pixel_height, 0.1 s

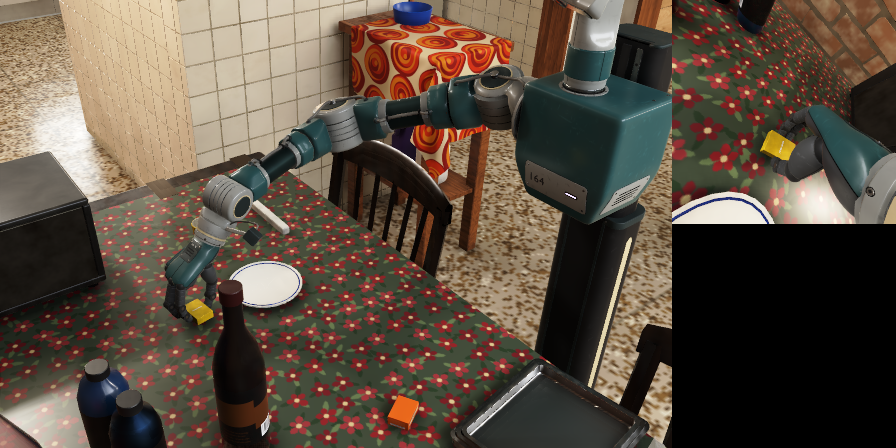R -266 835 1003, 1 100 0, -74 1 -67, 31, tips 15 23 124, 23 69 125, 6 70 125, -10 42 56, -22 42 51. Camera 856, 0 54 84, 100 0 0

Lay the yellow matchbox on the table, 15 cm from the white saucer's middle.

R195310016500500500486t501514497i499494498m500495498r500500500l501499501
